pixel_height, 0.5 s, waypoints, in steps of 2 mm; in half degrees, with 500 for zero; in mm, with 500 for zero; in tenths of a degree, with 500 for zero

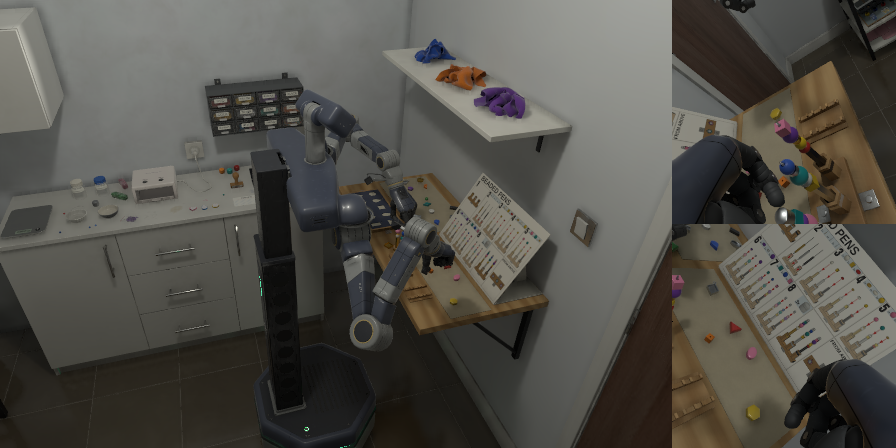R 294 996 1197, 0 100 0, 70 0 72, 13, tips 17 27 106, 18 66 108, 6 43 74, -10 40 66, -21 39 59. L 230 1049 1512, 0 100 0, -51 0 86, 9, tips 19 -30 106, 18 -64 107, 6 -44 69, -10 -40 62, -22 -40 55. Base. Camera 2062, 0 57 82, 100 0 0

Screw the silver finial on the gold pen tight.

R431268533500500500499t501501500i500500500m500500500r500500500l500500500 L398224507500440500499t500500500i500500500m500500505r500500504l500500504 B501500500
